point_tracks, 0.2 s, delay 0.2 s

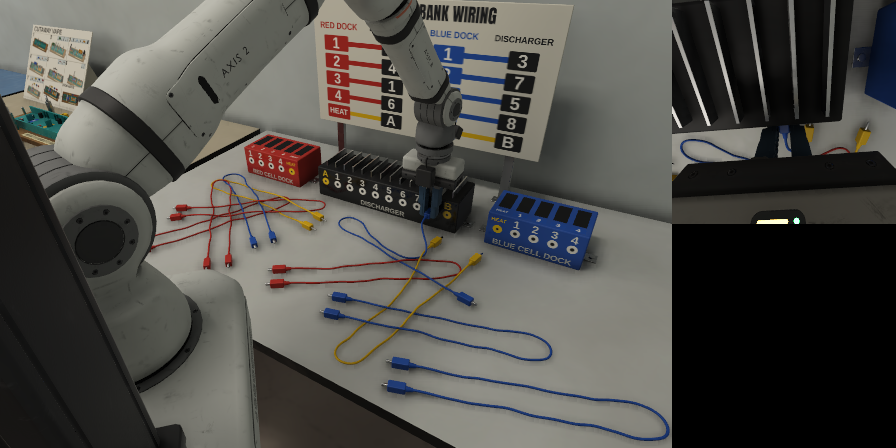R 194 -29 935, 5 83 56, 84 27 -48, 13. Base. Camera 1316, -4 -83 -56
0: (432.6, 156.7, 0.869)
1: (421.0, 207.1, 0.943)
2: (435.6, 211.2, 0.928)
base: (0.000, 0.000, 0.000)

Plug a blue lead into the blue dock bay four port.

0: (432.3, 154.6, 0.864)
1: (417.6, 204.8, 0.942)
2: (438.3, 210.4, 0.920)
